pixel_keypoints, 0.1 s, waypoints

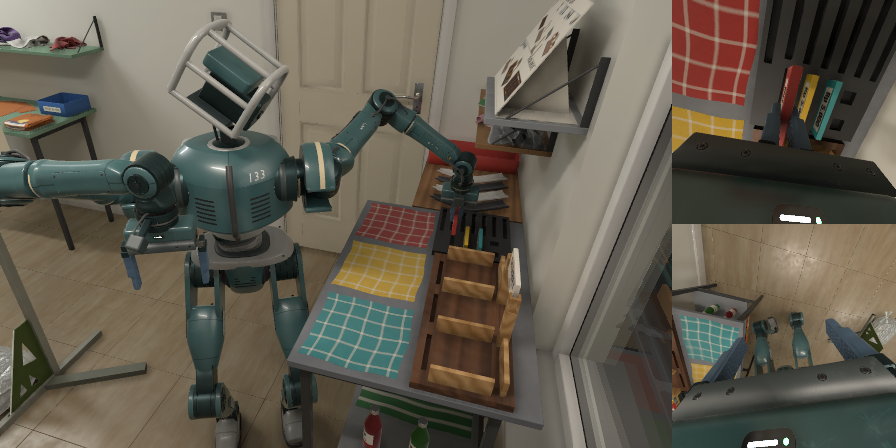R -303 100 835, -2 85 52, -99 7 -16, 110. L 393 -22 1488, 5 75 66, 96 15 -24, 11. Base. Camera 1629, 2 -85 -52

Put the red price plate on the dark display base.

R324497499 L619452481617496483611494482 B500500500
